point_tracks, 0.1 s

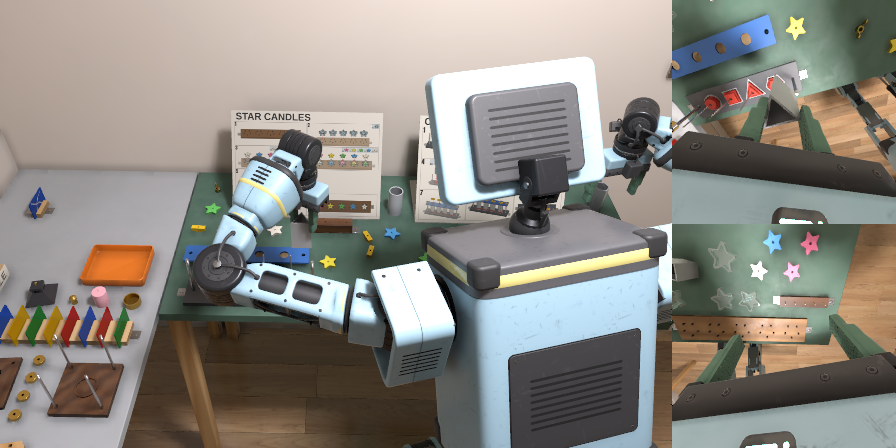R 655 -75 1424, -1 73 68, 97 -16 18, 110. L -75 -2 1372, 0 73 69, 86 35 -37, 39. Base. Camera 1164, 1 -73 -68
0: (626.0, 150.6, 1.343)
1: (584.6, 195.6, 1.412)
2: (632.7, 187.6, 1.436)
10: (300.7, 181.6, 1.290)
11: (313.5, 226.5, 1.361)
12: (291.9, 217.5, 1.383)
base: (0.000, 0.000, 0.000)

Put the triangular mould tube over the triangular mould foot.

10: (277.1, 182.6, 1.274)
11: (289.1, 227.3, 1.347)
12: (271.2, 219.6, 1.365)
